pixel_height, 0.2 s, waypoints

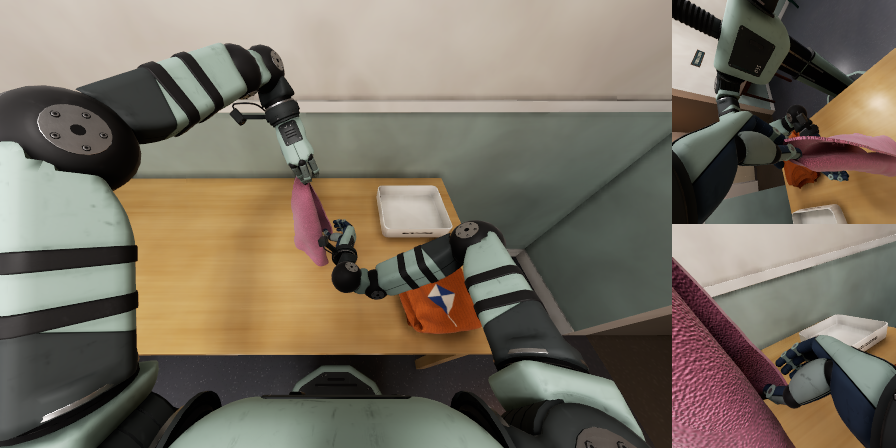R -14 542 406, -61 42 68, 74 -1 67, 27, tips 12 20 104, 18 59 105, 3 58 105, -11 60 102. L -68 324 380, 21 97 13, -34 -6 94, 0, tips 17 -35 106, 17 -46 107, 6 -42 106, -10 -38 102. Base. Head 0 52. Camera 738, 0 79 61, 100 0 0

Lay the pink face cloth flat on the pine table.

R329227195500500500493t500504500i500496500m500495500r500496500 L304176414500498500500t499472487i500517493m499509495r500500500 B500501500
